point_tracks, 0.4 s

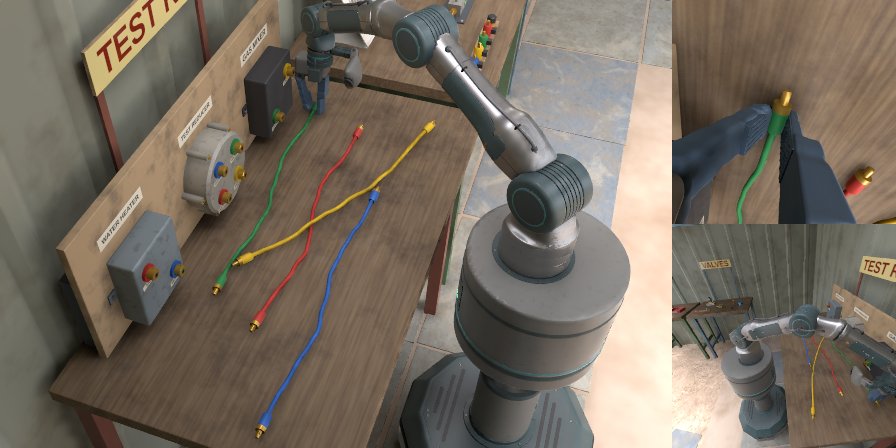R -47 -305 1998, -4 77 64, 95 22 -21, 16. Base. Camera 1259, 0 -69 -73
0: (318.4, 66.0, 1.921)
1: (310.9, 105.8, 2.002)
2: (323.8, 108.4, 1.994)
base: (0.000, 0.000, 0.000)

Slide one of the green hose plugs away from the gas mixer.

0: (332.3, 66.1, 1.905)
1: (326.8, 106.8, 1.983)
2: (334.0, 108.3, 1.979)
